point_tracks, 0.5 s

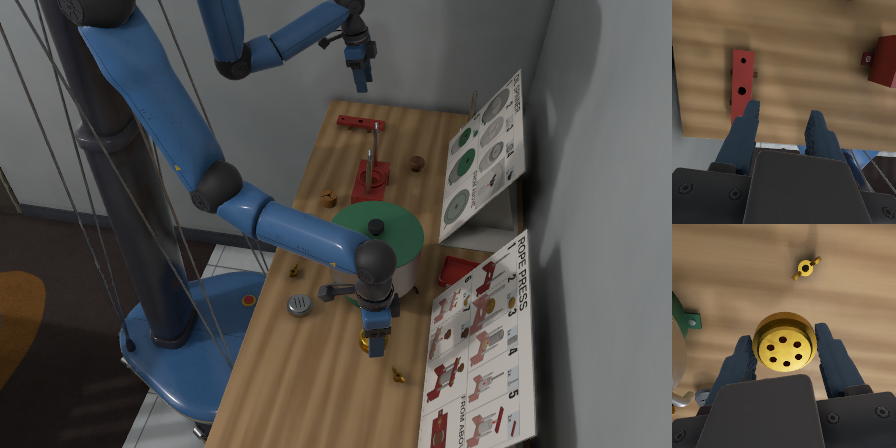R 74 220 1161, 4 70 71, 9 71 -70, 57. L 78 -386 1625, 19 73 66, -28 68 -68, 45. Base. Camera 1083, 0 -70 -71
0: (373.4, 298.3, 1.075)
1: (370.2, 319.8, 1.188)
2: (375.6, 352.9, 1.134)
10: (356.0, 40.9, 1.547)
11: (360.5, 88.0, 1.603)
12: (366.3, 75.7, 1.647)
base: (0.000, 0.000, 0.000)

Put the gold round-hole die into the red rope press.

0: (381.5, 226.9, 1.033)
1: (381.6, 257.1, 1.143)
2: (390.2, 283.9, 1.096)
10: (355.9, 40.9, 1.547)
11: (360.4, 88.0, 1.604)
12: (366.2, 75.6, 1.648)
base: (0.000, 0.000, -0.001)
